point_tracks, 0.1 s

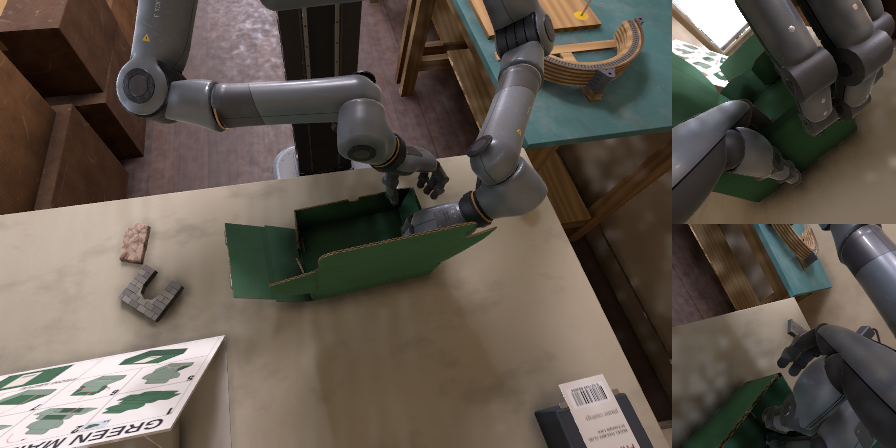R 145 -63 752, 11 65 75, 88 -42 23, 51, tips 17 13 123, 27 80 124, 6 81 124, -16 81 121. L 166 33 769, -7 47 88, 98 -13 15, 17, tips 17 -31 127, 25 -64 126, 6 -63 128, -14 -61 121. Base. Camera 1520, 1 -46 -89
0: (410.8, 141.0, 0.663)
1: (393.4, 198.0, 0.744)
2: (423.8, 183.6, 0.760)
3: (0.017, 0.013, 0.123)
4: (0.027, 0.080, 0.124)
5: (0.006, 0.081, 0.124)
6: (-0.016, 0.081, 0.121)
10: (435.6, 209.1, 0.663)
11: (426.1, 238.1, 0.771)
12: (408.7, 240.5, 0.766)
13: (0.017, -0.031, 0.127)
14: (0.025, -0.064, 0.126)
15: (0.006, -0.063, 0.128)
16: (-0.014, -0.061, 0.121)
base: (0.000, 0.000, 0.000)

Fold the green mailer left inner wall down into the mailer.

0: (410.6, 155.9, 0.681)
1: (392.9, 209.2, 0.764)
2: (422.5, 194.8, 0.781)
3: (0.016, 0.012, 0.123)
4: (0.027, 0.081, 0.124)
5: (0.006, 0.080, 0.124)
10: (435.5, 209.7, 0.665)
11: (422.4, 239.1, 0.772)
12: (412.2, 240.5, 0.769)
13: (0.018, -0.045, 0.125)
14: (0.024, -0.060, 0.124)
15: (0.006, -0.057, 0.125)
16: (-0.014, -0.057, 0.120)
base: (0.000, 0.000, 0.001)
